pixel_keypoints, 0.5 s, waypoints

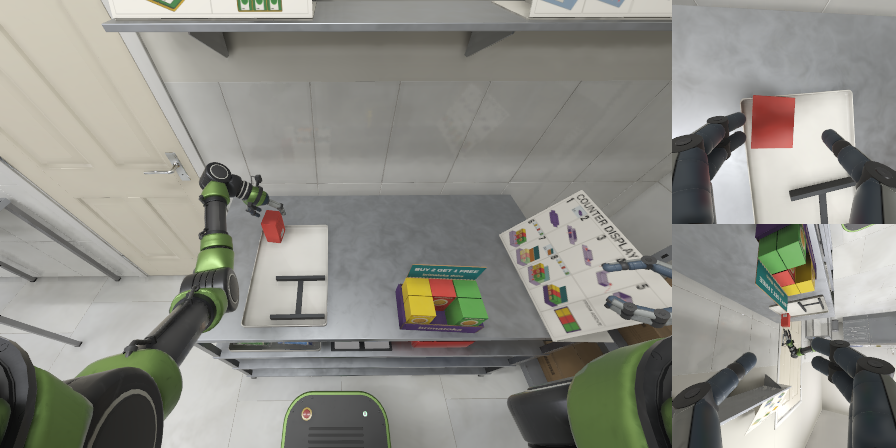R 541 119 473, -76 -1 65, -42 77 -48, 60, tips 0 -39 145, 12 38 147, -12 38 147. L -245 -44 909, 19 39 90, 97 4 -22, 83, tips 0 51 145, 12 -49 147, -12 -49 147. Base. Head 0 50. Camera 1678, 0 -64 -77

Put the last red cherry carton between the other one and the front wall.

R874610499774562502780621496t500500500i500500500m500500500 L415453510445479503418478508t500501500i500500500m500500500 B500500500
